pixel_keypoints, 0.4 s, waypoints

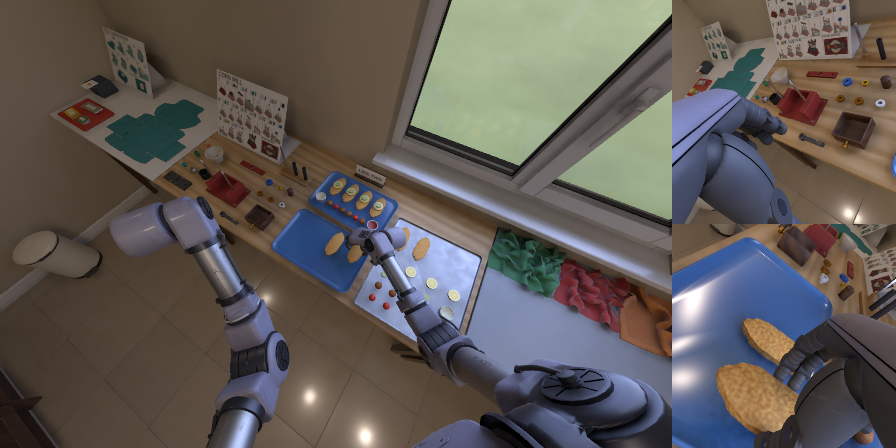R 84 104 916, 0 48 87, -84 -48 26, 47, tips 15 13 125, 23 75 125, 5 75 125, -12 41 60, -27 39 53. L -340 16 588, 0 48 88, 42 79 -44, 96, tips 15 12 123, 26 -105 124, 5 -106 125, -16 -106 122, -40 -102 103. Base. Camera 913, 0 -48 -88

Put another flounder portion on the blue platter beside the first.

R513521539517545537506535532t499506500i500497499m500498500r500501499l500500500 L343469500375535500367482500
